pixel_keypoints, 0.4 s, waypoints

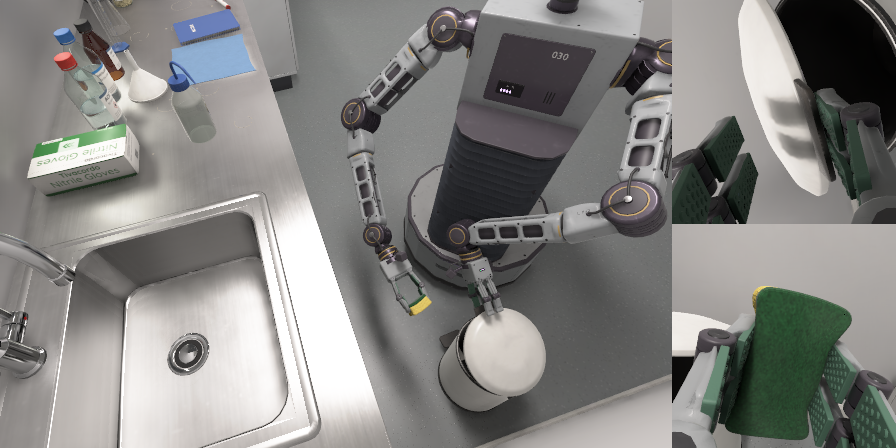R 232 227 1053, 44 82 -36, -89 46 -5, 47. L 453 245 1082, 31 95 0, -14 5 99, 55. Camera 1529, -6 -57 -82

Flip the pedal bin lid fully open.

R558561500587607500569621500 L660573387660625410676639414
